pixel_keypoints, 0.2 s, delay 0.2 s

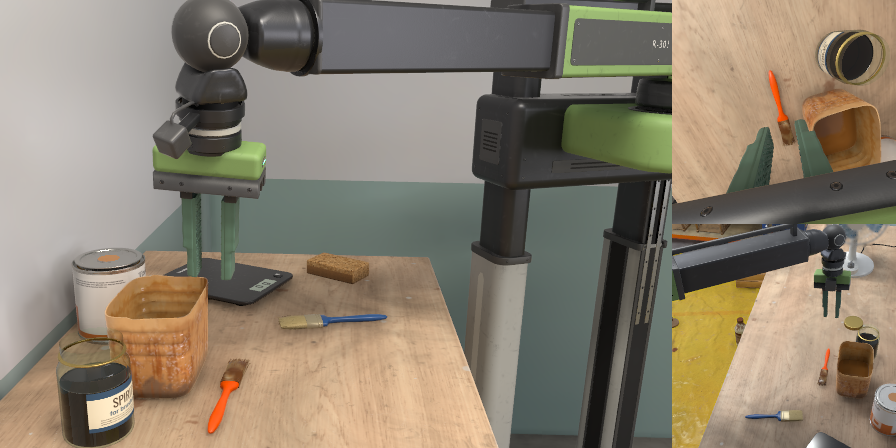R -142 46 752, -8 90 42, -100 -10 3, 26. Camera 1329, 2 -96 -27

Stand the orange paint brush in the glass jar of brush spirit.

R376476518
